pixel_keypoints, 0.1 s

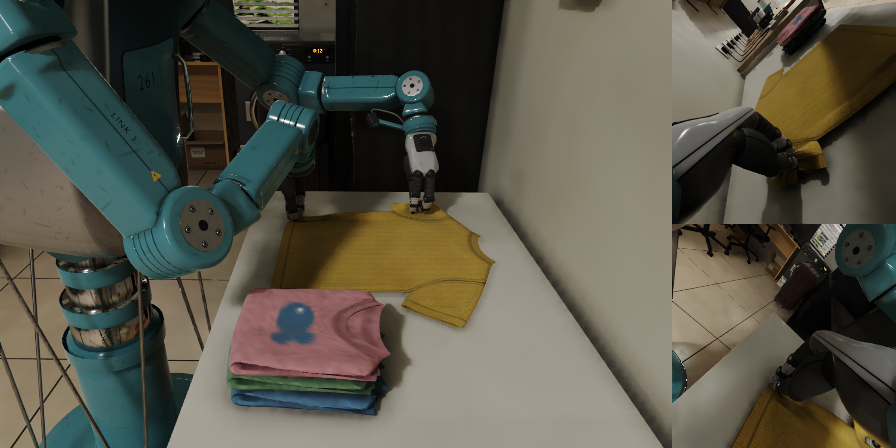R -81 -20 936, 0 90 44, 1 -44 90, 0, tips 13 41 124, 21 46 124, 4 51 126. L 156 -36 961, 0 90 44, -15 -43 89, 0, tips 15 -38 125, 22 -51 126, 4 -49 125. Base. Camera 1152, 0 -90 -44

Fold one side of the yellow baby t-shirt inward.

R454388495456483496457476496t506527487i498485492m501489494 L585374490577461492580467492t504468485i496520490m501510495
